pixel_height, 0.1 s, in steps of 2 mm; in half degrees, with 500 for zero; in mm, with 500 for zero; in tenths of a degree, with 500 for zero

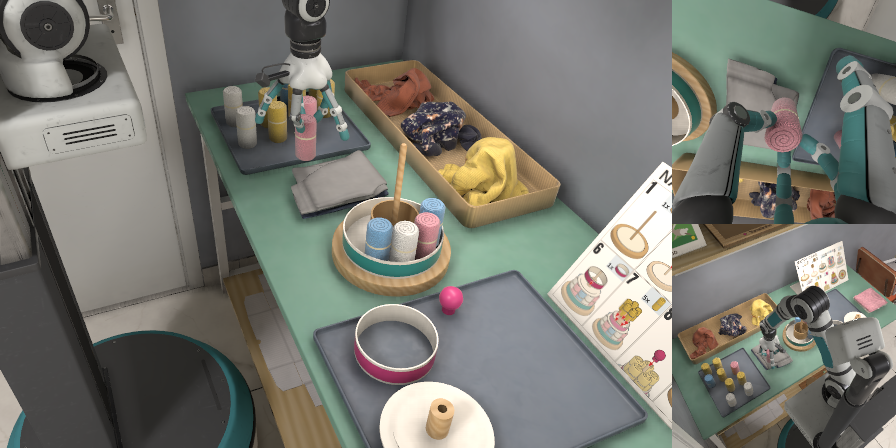R -43 629 1077, 0 100 1, 30 -1 95, 39, tips 0 -28 146, 91 -29 144, 16 22 145, -16 22 146, -95 -31 143. Base. Camera 1574, 2 65 76, 100 -3 0

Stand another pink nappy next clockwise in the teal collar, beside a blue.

R313124480499512500485t500505498i499501501m498497499r502497499l503501501 B500500500
